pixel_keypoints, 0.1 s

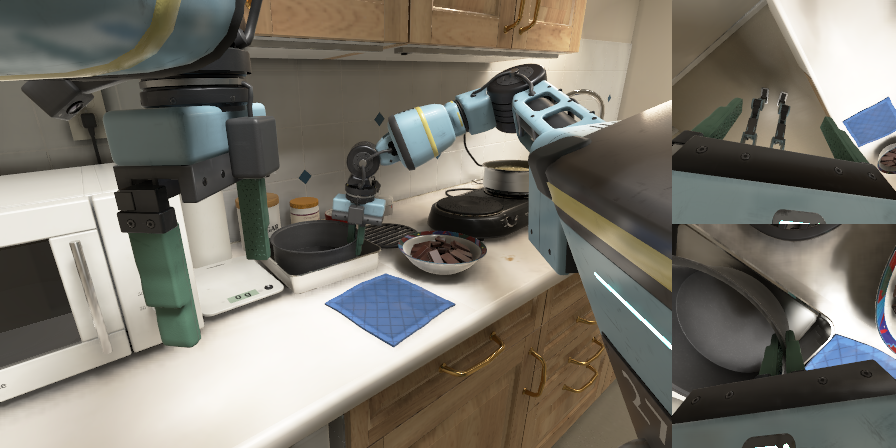R 44 57 840, -7 93 36, 97 15 -19, 7. L -81 39 269, 4 94 33, 18 -33 93, 110. Camera 382, -4 -94 -33

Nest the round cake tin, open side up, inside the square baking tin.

R523462500508533502527538498 L363325499
